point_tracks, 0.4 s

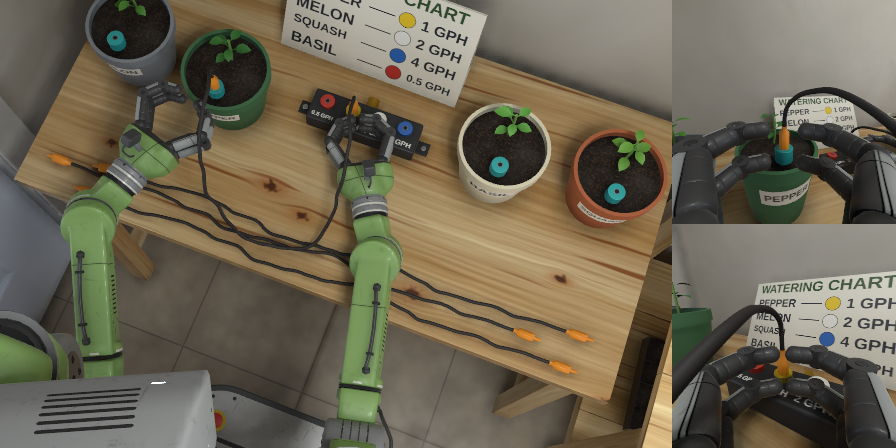R 36 -180 1469, -12 -95 30, 99 -12 3, 4, tips 19 -11 131, 18 9 130, -18 10 130, -18 -9 131. L -225 -201 1367, 60 -78 18, 80 58 -16, 26, tips 18 21 131, 18 -21 131, -18 -20 131, -18 21 130. Base. Camera 2226, 0 -29 -96
0: (365.2, 183.0, 1.433)
1: (348.8, 118.0, 1.469)
2: (363.1, 116.4, 1.469)
3: (0.019, -0.011, 0.131)
4: (0.018, 0.009, 0.130)
5: (-0.018, 0.010, 0.130)
6: (-0.018, -0.009, 0.131)
10: (144.3, 153.7, 1.345)
11: (204.0, 103.7, 1.363)
12: (181.7, 87.7, 1.370)
13: (0.018, 0.021, 0.131)
14: (0.018, -0.021, 0.131)
15: (-0.018, -0.020, 0.131)
16: (-0.018, 0.021, 0.130)
base: (0.000, 0.000, 0.000)

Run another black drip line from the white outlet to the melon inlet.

0: (373.1, 200.7, 1.418)
1: (359.3, 134.1, 1.454)
2: (370.9, 132.0, 1.450)
3: (0.019, -0.005, 0.130)
4: (0.018, 0.003, 0.130)
5: (-0.018, 0.003, 0.130)
6: (-0.018, -0.003, 0.130)
10: (123.9, 162.1, 1.334)
11: (182.5, 110.6, 1.359)
12: (159.1, 94.6, 1.362)
13: (0.018, 0.020, 0.131)
15: (-0.018, -0.021, 0.130)
